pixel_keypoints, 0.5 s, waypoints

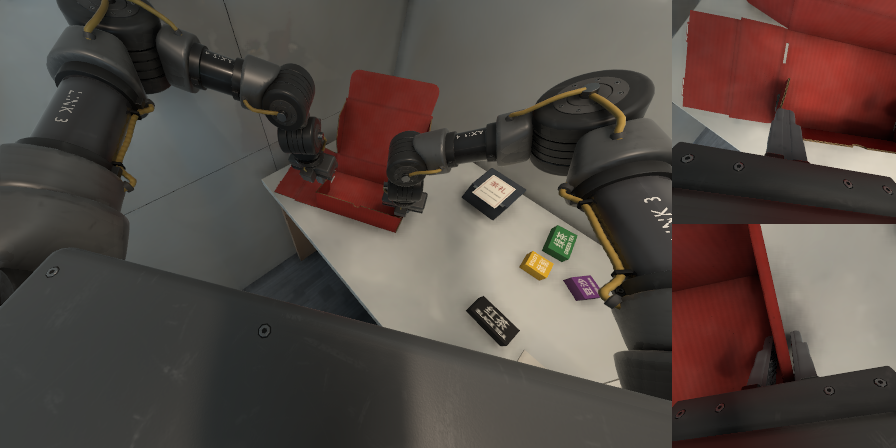R 211 -51 703, 27 18 95, 92 25 -30, 18. L -43 -132 654, 14 22 96, 92 34 -21, 0. Base. Camera 606, 0 -51 -86

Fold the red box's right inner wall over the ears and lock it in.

R564466534556477531573482524 L475399506487432505481429505 B500500500
